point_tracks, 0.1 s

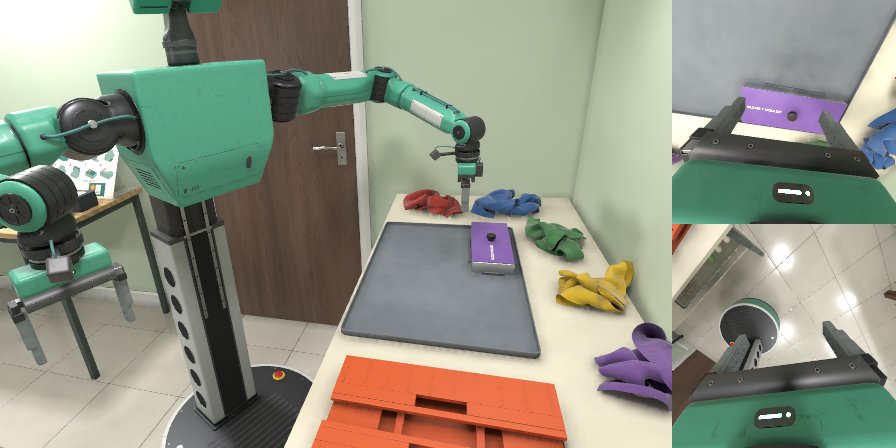R -364 158 610, 7 92 39, -68 33 -65, 110. L 386 -71 1250, 8 92 39, 28 -39 88, 110. Base. Camera 640, -7 -92 -39
0: (58.2, 258.8, 0.563)
1: (130.1, 310.6, 0.652)
2: (34.1, 355.3, 0.568)
10: (465.9, 160.0, 1.203)
11: (464.2, 192.2, 1.307)
12: (463.9, 207.0, 1.193)
base: (0.000, 0.000, 0.000)

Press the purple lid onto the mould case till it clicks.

done
